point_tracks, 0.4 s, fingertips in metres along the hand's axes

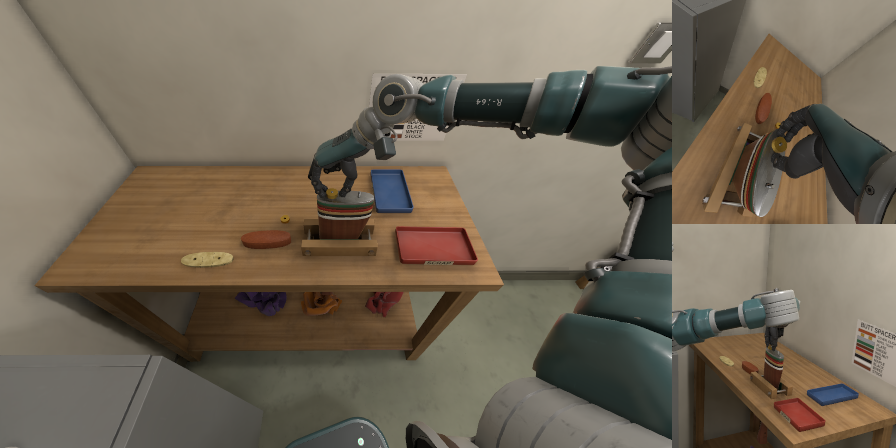R -6 -73 553, -2 65 76, -99 -12 8, 27, tips 16 27 124, 24 70 126, 6 68 125, -10 43 56, -22 41 51. Base. Head -18 48. Camera 1365, 1 -66 -75
0: (333.0, 140.3, 0.461)
1: (343.1, 190.7, 0.551)
2: (321.9, 188.3, 0.555)
3 thumb: (0.016, 0.027, 0.124)
4 index: (0.024, 0.070, 0.126)
5 middle: (0.006, 0.068, 0.125)
6 ring: (-0.010, 0.043, 0.056)
7 little: (-0.022, 0.041, 0.051)
base: (0.000, 0.000, 0.000)
head: (-0.307, 0.838)

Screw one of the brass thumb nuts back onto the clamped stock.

0: (332.8, 140.0, 0.462)
1: (342.7, 185.2, 0.562)
2: (321.8, 193.3, 0.544)
3 thumb: (0.016, 0.024, 0.124)
4 index: (0.024, 0.072, 0.126)
5 middle: (0.006, 0.071, 0.126)
6 ring: (-0.010, 0.040, 0.065)
7 little: (-0.022, 0.039, 0.056)
head: (-0.306, 0.837)
